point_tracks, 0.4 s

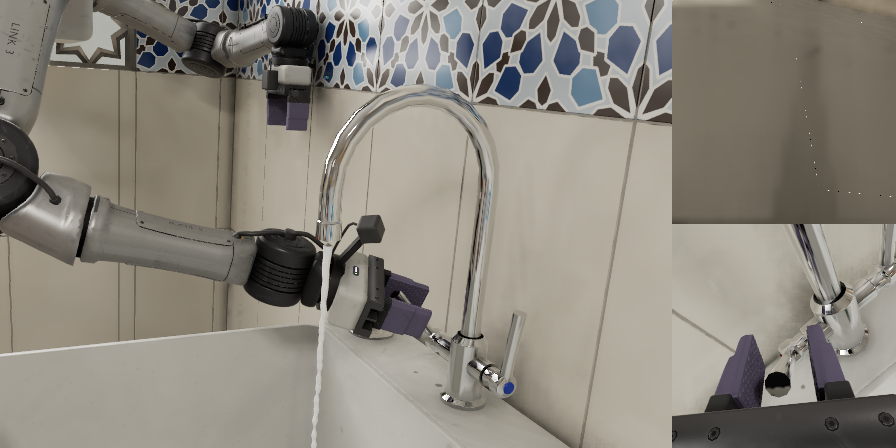R 97 103 804, 95 30 12, -5 50 -86, 38. L -95 -195 1260, -7 97 22, 43 23 -87, 94. Camera 1220, 7 -97 -22
0: (320.9, 279.2, 0.790)
1: (413.4, 293.9, 0.829)
2: (415.8, 323.4, 0.778)
10: (288.9, 55.7, 1.234)
11: (296.7, 123.3, 1.211)
12: (274.9, 117.9, 1.310)

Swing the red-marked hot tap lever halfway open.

0: (287.7, 259.6, 0.783)
1: (382.5, 269.6, 0.833)
2: (383.0, 310.5, 0.761)
